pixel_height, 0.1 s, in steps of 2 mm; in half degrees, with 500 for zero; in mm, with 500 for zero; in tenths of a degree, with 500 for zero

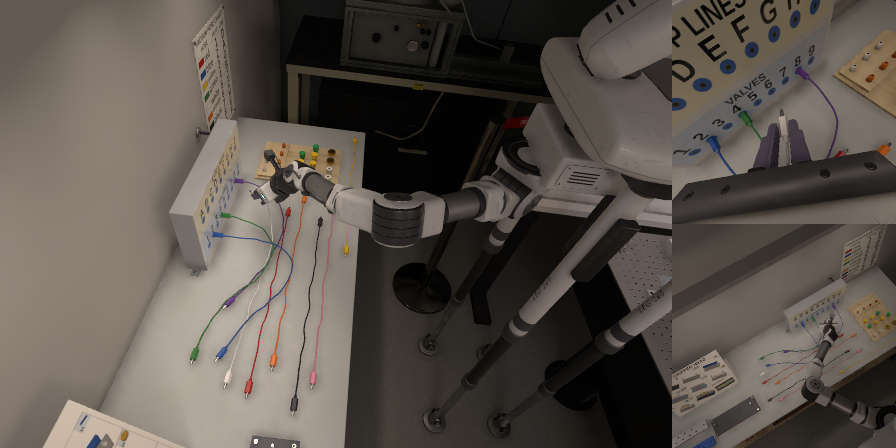R -162 831 861, -57 71 40, 58 1 82, 15. Base. Camera 1760, 6 74 67, 100 -9 0

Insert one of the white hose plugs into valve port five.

R251194463501480501485 B500500500
